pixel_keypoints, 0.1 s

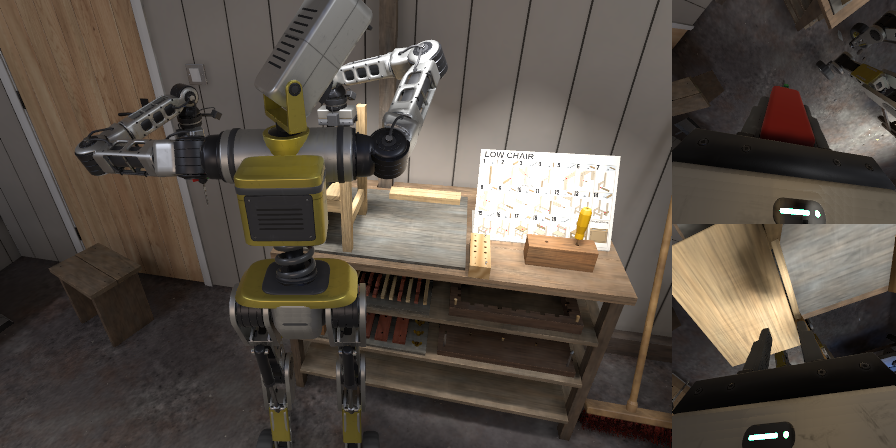R 15 -245 1373, 11 85 51, 93 9 -36, 36. L -421 -189 1361, 5 85 53, 45 45 -77, 42. Base. Camera 1620, -4 -85 -53

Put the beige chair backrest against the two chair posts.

R518316486512373490531375482 L356352499366412502362403497
